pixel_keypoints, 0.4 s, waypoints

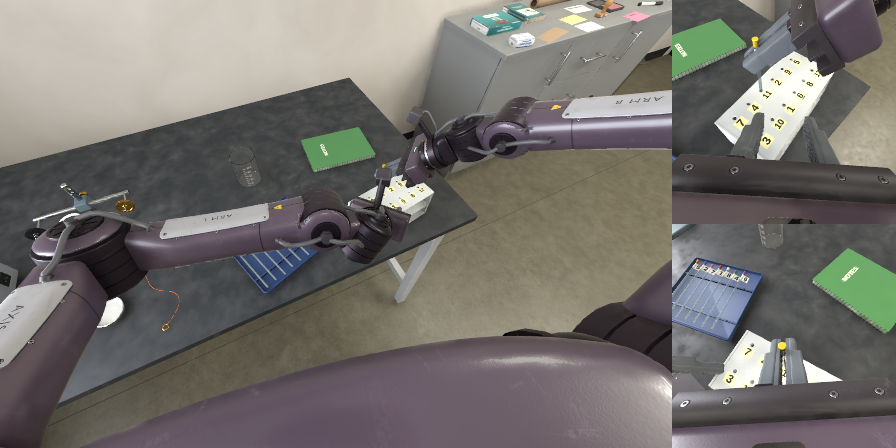R 107 -119 658, -66 17 73, 37 -77 51, 4. L 111 -35 617, 32 -26 91, 91 34 -23, 44. Camera 635, 0 -56 -83

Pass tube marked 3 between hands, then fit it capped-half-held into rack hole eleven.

R590398504541437491548412516 L538495501
